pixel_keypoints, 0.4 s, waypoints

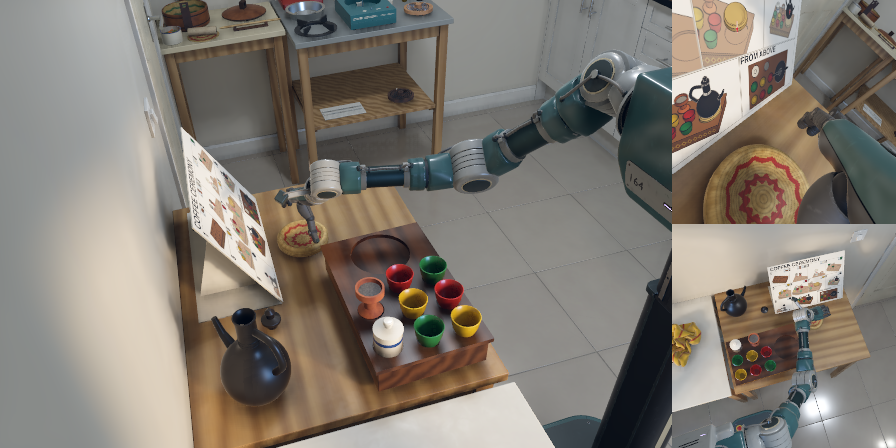R -88 4 1493, -1 79 62, -49 -54 68, 96, tips 15 -36 106, 21 129 107, 4 130 108, -12 131 104, -30 124 85. Base. Camera 1836, -6 -78 -63

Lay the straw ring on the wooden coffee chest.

R463445502t500505505i500495505m500494505r500495505l502494506 B500500500
